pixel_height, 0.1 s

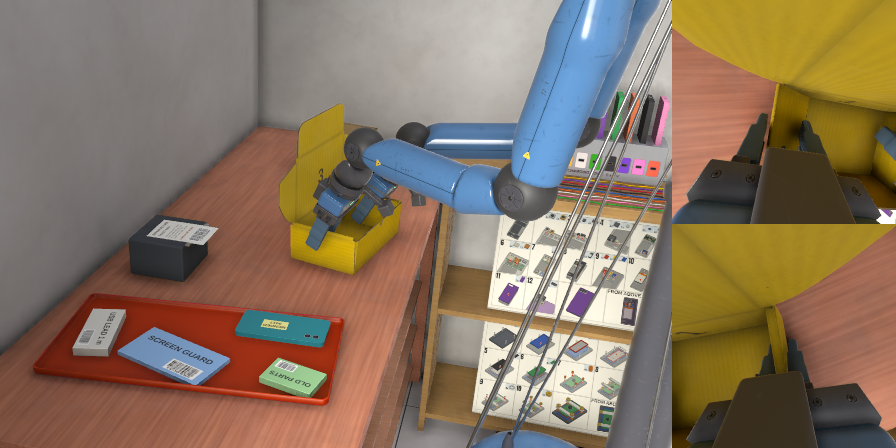R 85 703 1547, -43 87 22, 46 0 89, 14. L -2 666 1357, -33 92 23, 46 -6 89, 46. Base. Camera 725, 2 43 90, 100 -4 0

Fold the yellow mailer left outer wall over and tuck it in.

R359219009501500502498 L314243040498499511466 B500500500
